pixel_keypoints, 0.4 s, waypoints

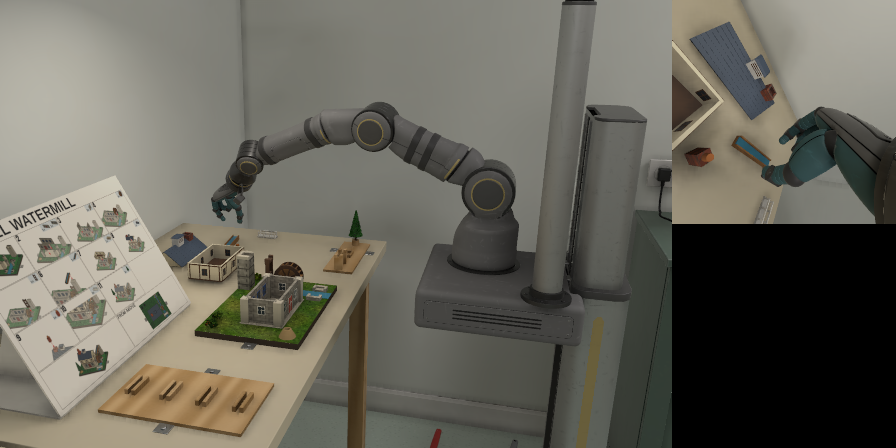R -264 -14 1633, 16 76 63, -91 -13 39, 23, tips 13 15 105, 13 64 106, 5 37 62. Base. Camera 566, 1 -95 -30

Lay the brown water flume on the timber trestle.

R380468504397512521384511513t500500500i500500500m500500500 B500500500
